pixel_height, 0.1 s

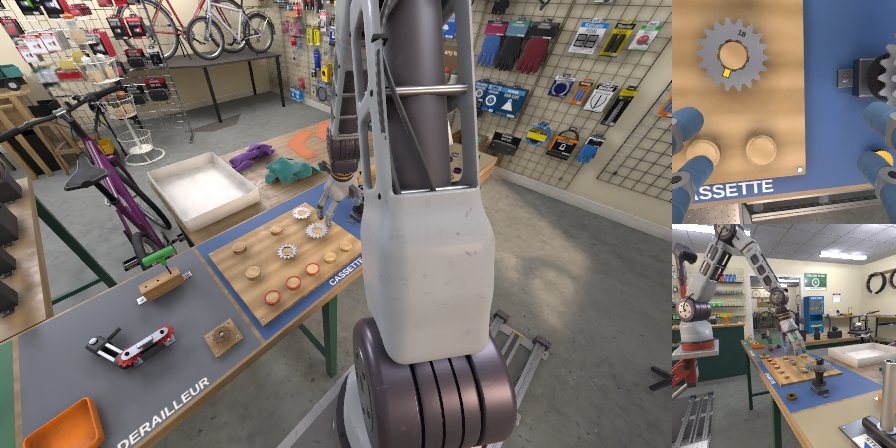R 11 500 628, -4 97 25, 72 -15 67, 102, tips 18 -59 147, 18 59 147, -18 59 147, -18 -58 147. Base. Camera 631, 0 67 75, 100 0 0

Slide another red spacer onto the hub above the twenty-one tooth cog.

R330220116492500501486t500505500i500489500m500489500r500511500 B500500500
